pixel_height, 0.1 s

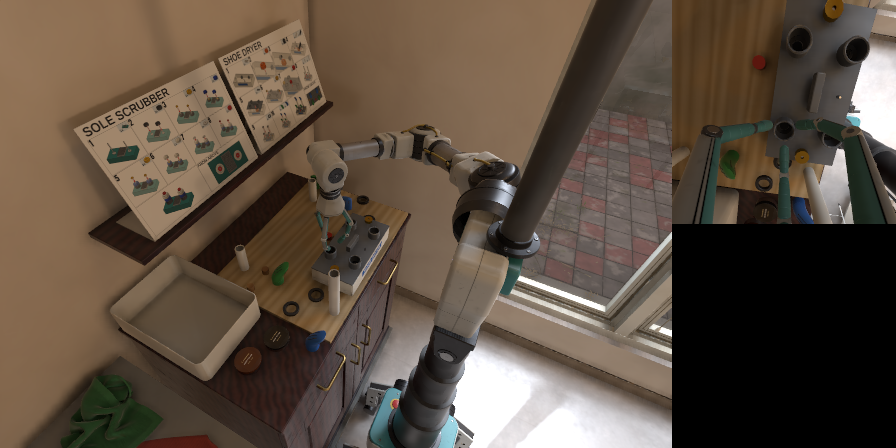R -17 882 832, 0 100 2, 65 2 -76, 41, tips 0 -27 199, 23 14 199, -23 14 199. Base. Camera 1019, 0 69 72, 100 0 0

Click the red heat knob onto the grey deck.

R328229124499480500499i499499500m500500500 B500500500
